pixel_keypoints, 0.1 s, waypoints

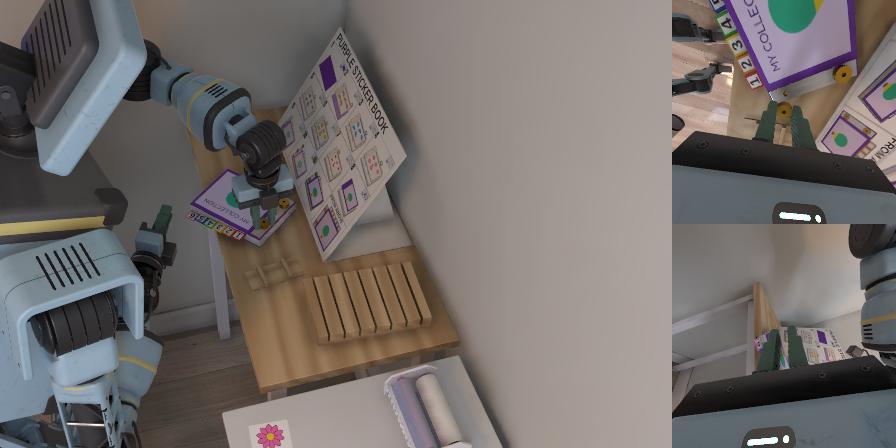R -342 -19 1723, 15 -74 65, 13 -64 -76, 12. L -145 -7 1726, -4 68 74, 92 -26 29, 20. Base. Camera 2154, 4 -68 -73

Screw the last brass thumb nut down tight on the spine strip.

R312552500330492500330477500 L425429501434490501419495502 B500500500
